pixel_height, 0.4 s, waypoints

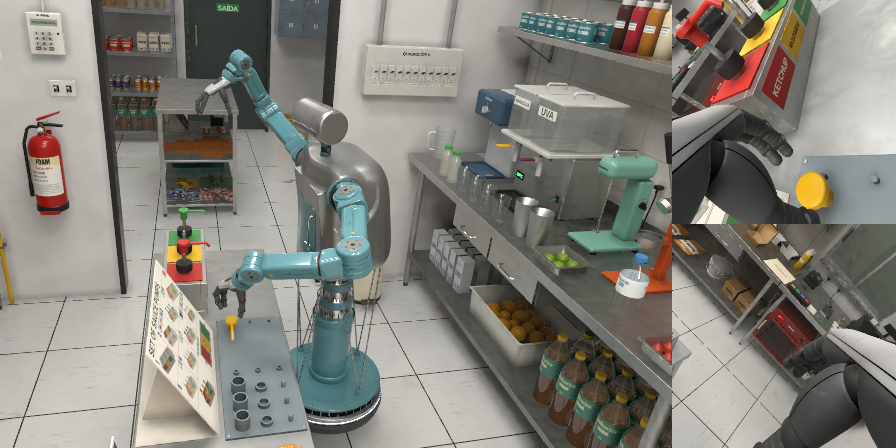R -430 553 2129, 0 100 0, -94 0 -34, 96, tips 15 -12 123, 21 106 124, 4 106 125. L -244 966 1410, 0 100 1, 81 0 -59, 58, tips 15 -10 125, 24 -83 126, 7 -83 125. Base. Camera 1039, 3 42 91, 100 -8 0

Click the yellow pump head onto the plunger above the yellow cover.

R214112487500500500500 L230311064500500500497t500497500i500502500m500503500 B500500500
